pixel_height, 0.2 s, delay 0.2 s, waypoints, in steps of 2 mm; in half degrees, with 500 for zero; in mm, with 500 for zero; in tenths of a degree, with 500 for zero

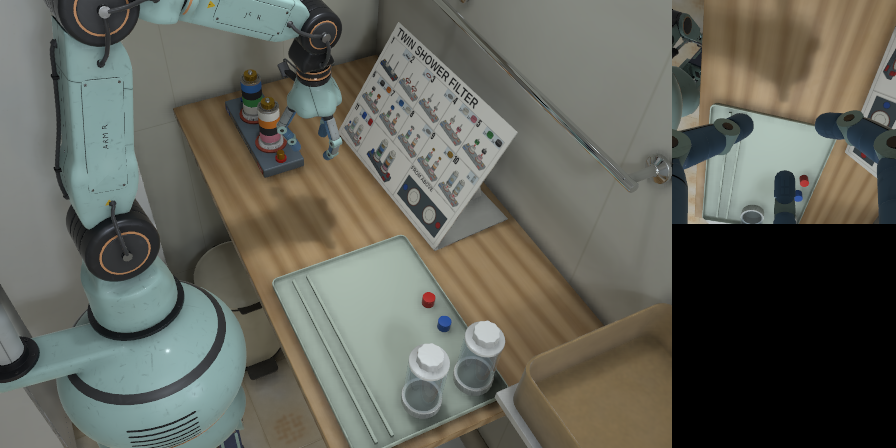R -32 849 954, 0 100 0, 99 0 15, 54, tips 0 -35 146, 31 18 146, -30 18 146. Base. Camera 1950, 1 75 66, 100 -1 0

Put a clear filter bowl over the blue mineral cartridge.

R333169548499465500501t500500500i500500500m500500500 B501500500
